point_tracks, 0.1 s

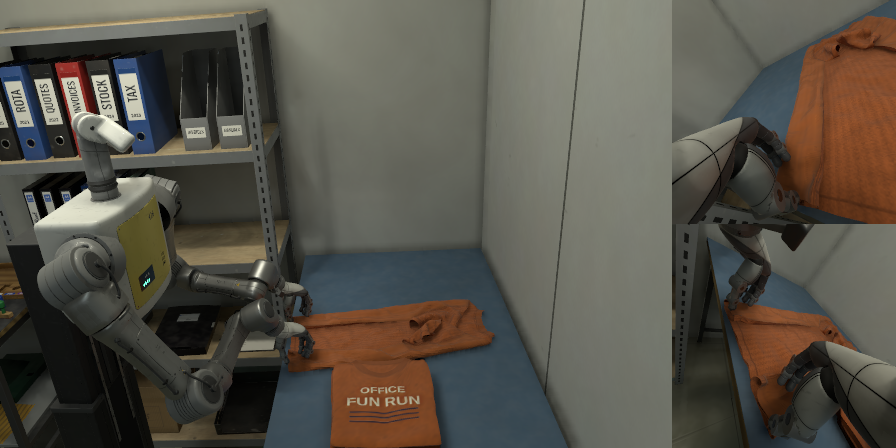R -129 407 1707, 7 92 39, 78 -30 55, 41, tips 14 22 134, 25 79 135, 6 79 135, -11 80 131. L -129 318 1912, 7 92 39, -77 30 -56, 41, tips 14 -22 134, 25 -79 135, 7 -80 135, -11 -80 131. Base. Camera 1077, -7 -92 -40
0: (289.2, 321.4, 1.660)
1: (285.1, 358.6, 1.690)
2: (301.3, 350.1, 1.724)
3: (0.014, 0.022, 0.134)
4: (0.025, 0.079, 0.135)
5: (0.006, 0.079, 0.135)
6: (-0.011, 0.080, 0.131)
10: (294.4, 284.4, 1.864)
11: (290.7, 318.2, 1.894)
12: (305.0, 311.2, 1.929)
13: (0.014, -0.022, 0.134)
14: (0.025, -0.079, 0.135)
15: (0.007, -0.080, 0.135)
16: (-0.011, -0.080, 0.131)
base: (0.000, 0.000, 0.000)

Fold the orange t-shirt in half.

0: (289.0, 326.3, 1.662)
1: (284.9, 363.3, 1.692)
2: (301.0, 354.7, 1.726)
10: (294.6, 288.0, 1.871)
11: (290.9, 321.5, 1.901)
12: (305.2, 314.6, 1.935)
13: (0.013, -0.022, 0.134)
16: (-0.011, -0.079, 0.132)
